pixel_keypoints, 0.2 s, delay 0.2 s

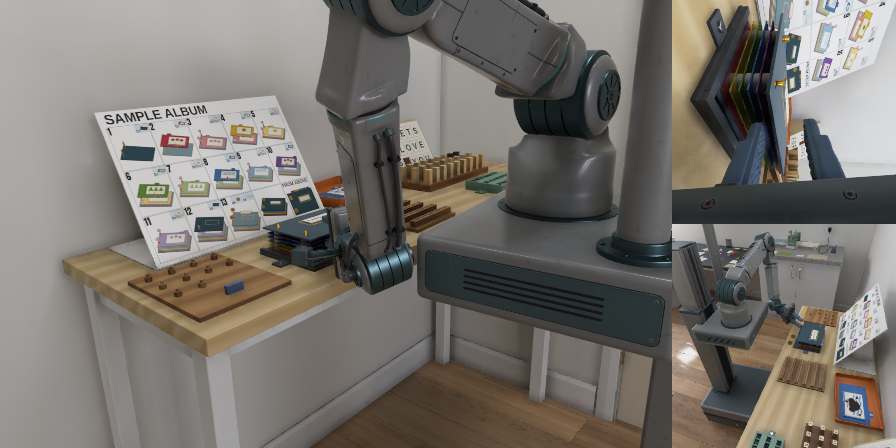R -8 13 914, -29 -16 94, -13 -97 -21, 33. Base. Camera 338, -4 -96 -29

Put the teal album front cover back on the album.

R507480473489513472484466485 B500500500
